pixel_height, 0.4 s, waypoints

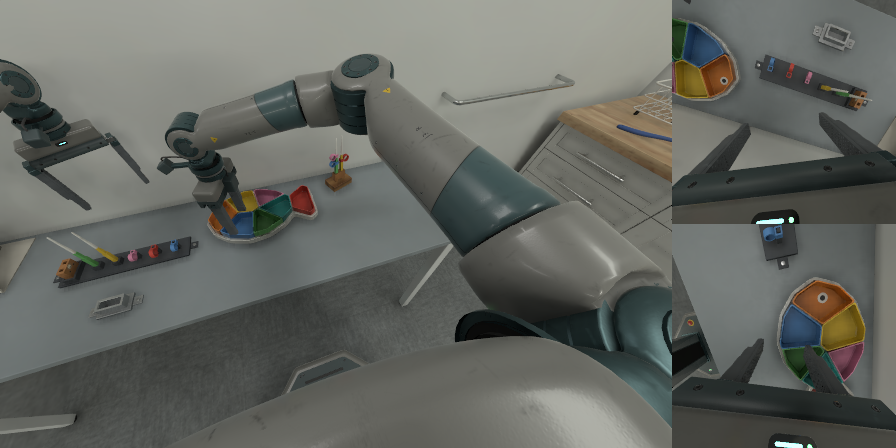R -283 504 404, 0 100 0, 2 0 100, 74. L -584 421 432, 0 100 1, -71 1 -71, 128. Base. Camera 611, 0 79 61, 100 0 0

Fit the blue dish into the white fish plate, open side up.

R253194182500499500554 L115190191500501501500 B500500500
